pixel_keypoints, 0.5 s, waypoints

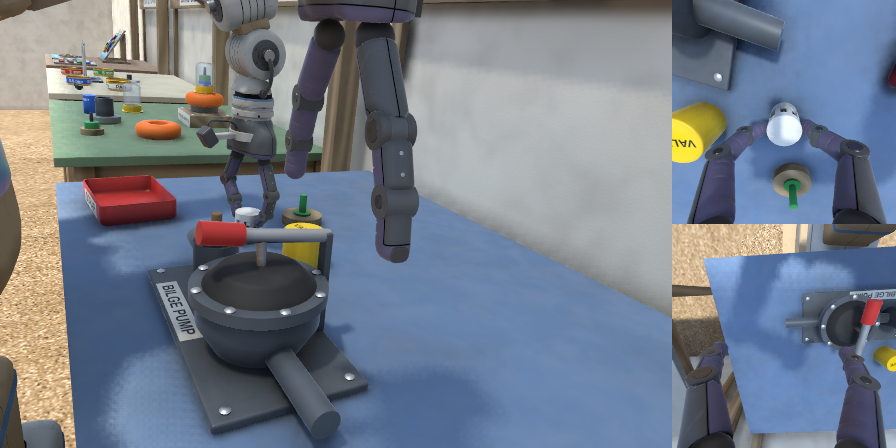R -1 -22 307, -10 93 34, -39 -35 85, 126, tips 0 -74 146, 0 74 147. L -135 -17 767, -10 93 34, -74 -30 60, 35, tips 0 26 146, 0 -25 146. Base. Camera 305, 10 -93 -34

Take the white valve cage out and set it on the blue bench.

R519134501555510501459403501 L415360497398465505428485488t500509500i500490500 B500500500
